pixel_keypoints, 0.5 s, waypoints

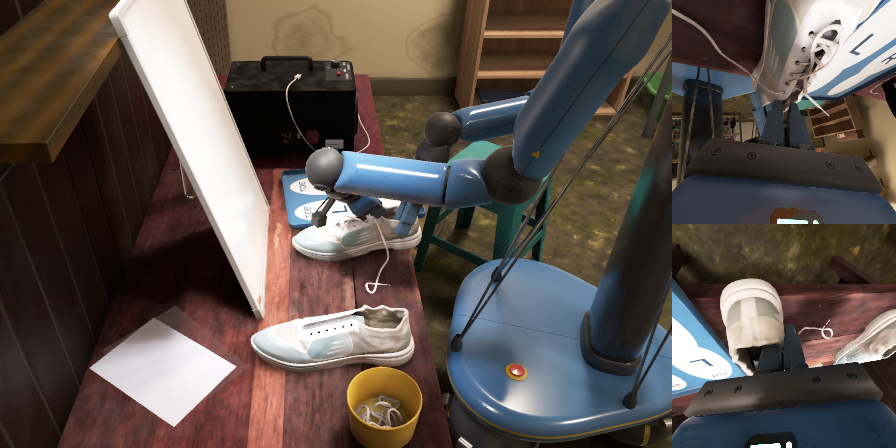R 141 8 1275, -35 89 29, 34 41 -85, 9. L 87 -33 1247, 47 29 83, -43 -75 50, 10. Base. Camera 825, 1 -80 -60

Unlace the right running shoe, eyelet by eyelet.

R585430502562503499566509505 L506458506529480504534493507 B500500500
